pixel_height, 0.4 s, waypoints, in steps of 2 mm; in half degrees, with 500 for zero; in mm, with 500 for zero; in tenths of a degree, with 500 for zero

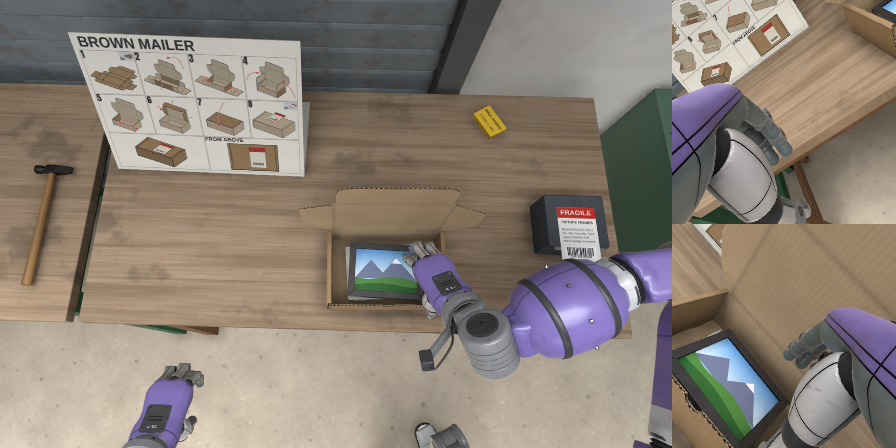R 152 800 136, -1 100 9, -34 -9 94, 96, tips 15 -8 124, 21 102 125, 4 103 125, -13 103 122. L -232 783 -59, 0 100 0, -2 0 -100, 42, tips 15 -18 124, 21 -75 125, 4 -75 125, -12 -76 121. Base. Camera 1784, 0 95 30, 100 0 0

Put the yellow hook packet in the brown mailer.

R462285495497443497501t500500500m500500500r500500500 L192401501500500500500t500500500i500500501m500500500r500500500 B500500500
